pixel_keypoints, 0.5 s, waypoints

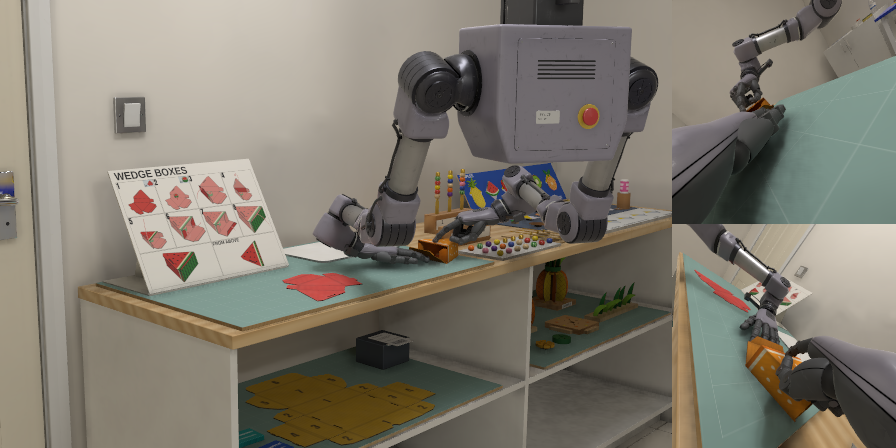R 324 69 2371, -39 90 17, -92 -39 -4, 0, tips 33 78 95, 27 116 119, 5 40 64, -11 37 59, -27 36 54. L 151 151 2293, 35 89 28, -87 42 -25, 29, tips 56 -104 74, 30 -143 97, 5 -153 103, -20 -145 98, -44 -122 85. Base. Camera 1297, 0 -99 -17

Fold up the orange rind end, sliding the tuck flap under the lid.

R639479500624544500617539500t500500500i499494503m500500501r500500500l500500500 L545517500550586499570572500i500500500m500499499r500500499l500500500 B500500500
